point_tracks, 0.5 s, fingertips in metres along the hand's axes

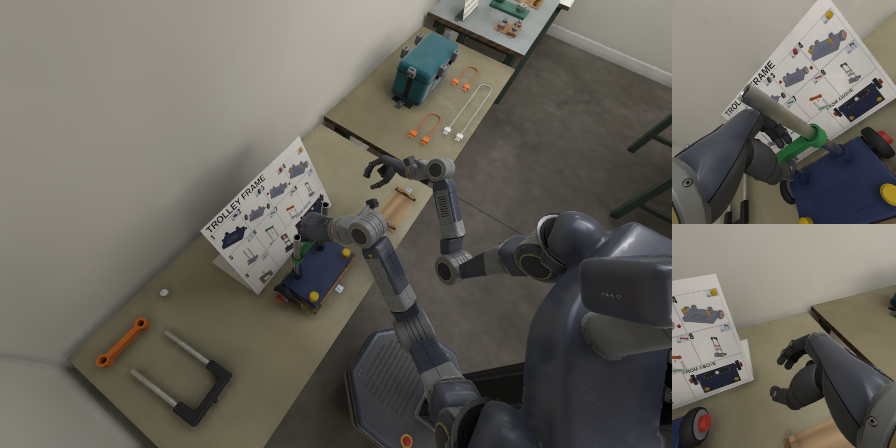R 118 -148 1086, -68 53 50, -33 -84 43, 34, tips 15 22 125, 24 71 125, 6 72 125, -10 40 66, -22 39 60. L -67 39 902, -26 50 83, 81 58 -10, 25, tips 14 -25 125, 24 -65 125, 6 -66 126, -10 -41 57, -22 -41 52. Base. Camera 1016, 10 -49 -87
0: (397.7, 156.6, 1.026)
1: (373.1, 185.5, 1.074)
2: (366.9, 173.0, 1.098)
3 thumb: (0.015, 0.022, 0.125)
4 index: (0.024, 0.071, 0.125)
5 middle: (0.006, 0.072, 0.125)
6 ring: (-0.010, 0.040, 0.066)
7 little: (-0.022, 0.039, 0.060)
10: (320.6, 214.6, 0.802)
11: (317.7, 241.6, 0.899)
12: (304.7, 232.2, 0.904)
13 thumb: (0.014, -0.025, 0.125)
14 index: (0.024, -0.065, 0.125)
15 middle: (0.006, -0.066, 0.126)
16 ring: (-0.010, -0.041, 0.057)
17 little: (-0.022, -0.041, 0.052)
base: (0.000, 0.000, 0.000)

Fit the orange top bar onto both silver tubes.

7 little: (-0.022, 0.039, 0.059)
10: (322.3, 210.8, 0.787)
11: (319.2, 238.8, 0.884)
12: (305.9, 229.1, 0.888)
13 thumb: (0.015, -0.026, 0.124)
14 index: (0.024, -0.067, 0.125)
15 middle: (0.006, -0.067, 0.126)
16 ring: (-0.010, -0.040, 0.063)
17 little: (-0.022, -0.040, 0.058)
